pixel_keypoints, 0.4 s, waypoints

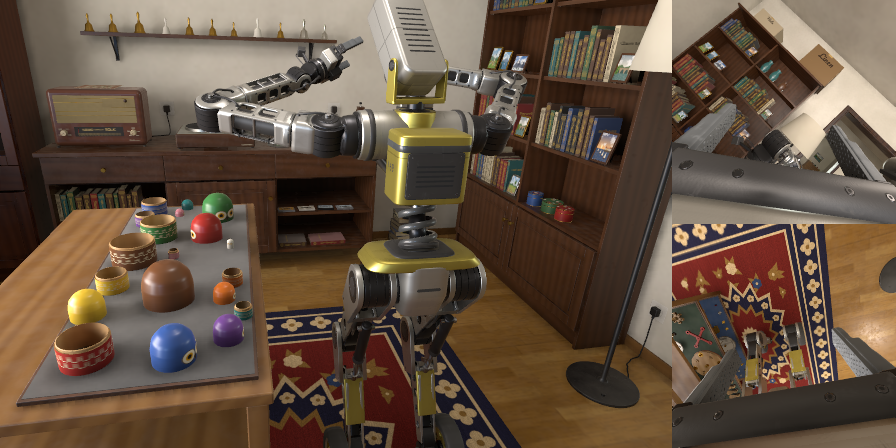R 255 -297 1509, -3 93 36, 98 -4 19, 110. L 48 -526 1388, 76 -52 39, 30 -26 -92, 110. Camera 519, 3 -93 -36

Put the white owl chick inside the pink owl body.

R578312500 L494269499522212454525242465
